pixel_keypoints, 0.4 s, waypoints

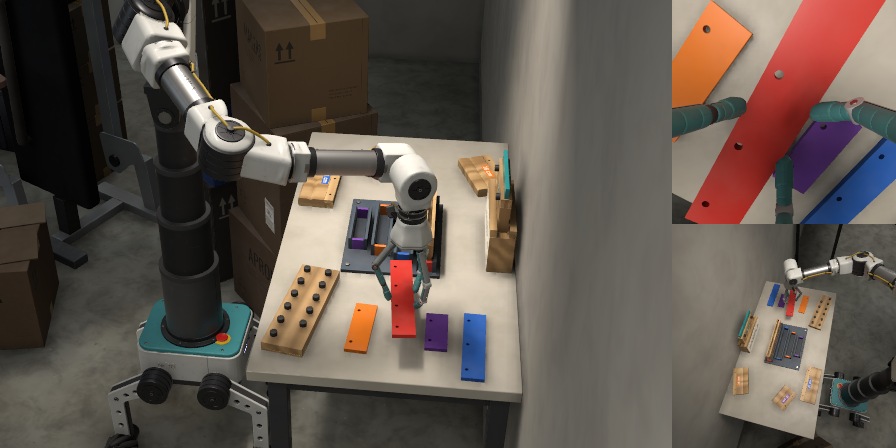R 154 153 2069, 1 82 57, 100 1 -3, 54, tips 0 -40 199, 26 15 199, -26 15 198. Base. Camera 1381, 0 -82 -57

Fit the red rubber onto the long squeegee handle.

R578485512565561504585547519t500516497i494487497m504488498 B500500500
